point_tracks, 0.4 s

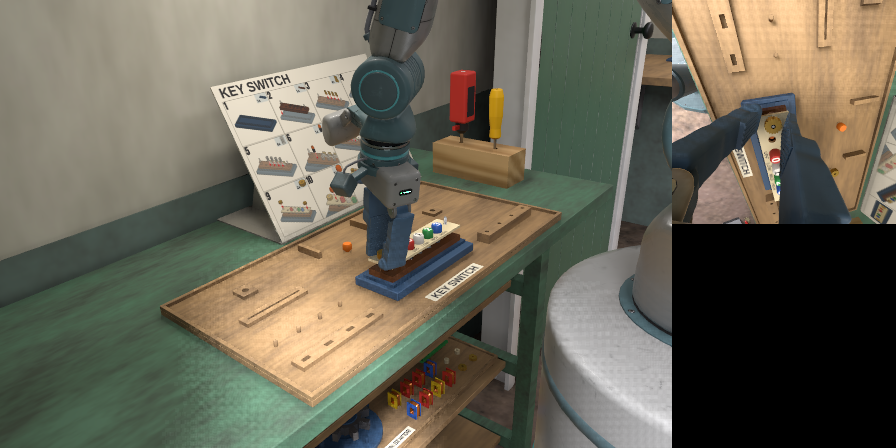R 62 35 845, -1 84 55, -40 -50 77, 29. Camera 442, -6 -91 -40
0: (382.3, 173.5, 0.779)
1: (386.1, 256.3, 0.826)
2: (370.5, 238.2, 0.863)

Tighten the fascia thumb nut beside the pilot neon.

0: (385.7, 171.6, 0.783)
1: (389.7, 253.9, 0.830)
2: (361.7, 240.9, 0.855)
